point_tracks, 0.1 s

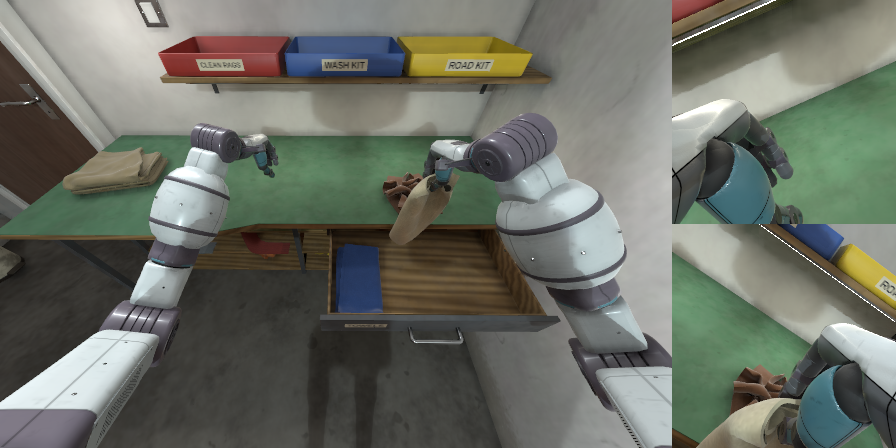R 257 -113 613, -1 49 87, -2 -87 49, 4, tips 14 47 151, 27 68 154, 6 74 154. L -226 -201 789, 20 45 87, 1 89 -46, 32, tips 21 -32 153, 30 -84 155, 6 -85 154. Base. Head 0 49. Camera 1402, 0 -66 -75
0: (449.1, 147.2, 0.509)
1: (430.1, 185.2, 0.607)
2: (428.1, 178.4, 0.619)
3: (0.014, 0.047, 0.151)
4: (0.027, 0.068, 0.154)
5: (0.006, 0.074, 0.154)
10: (253.1, 139.5, 0.684)
11: (269.8, 171.8, 0.776)
12: (271.7, 160.4, 0.801)
13: (0.021, -0.032, 0.153)
14: (0.030, -0.084, 0.155)
15: (0.006, -0.085, 0.154)
base: (0.000, 0.000, 0.000)
head: (-0.001, 0.848)

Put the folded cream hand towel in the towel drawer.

0: (451.2, 151.8, 0.516)
1: (432.4, 188.0, 0.616)
2: (430.8, 182.3, 0.625)
3: (0.025, 0.077, 0.139)
4: (0.029, 0.047, 0.145)
5: (0.007, 0.062, 0.149)
10: (253.1, 139.5, 0.685)
11: (269.8, 171.8, 0.777)
12: (271.7, 160.4, 0.801)
13: (0.021, -0.032, 0.154)
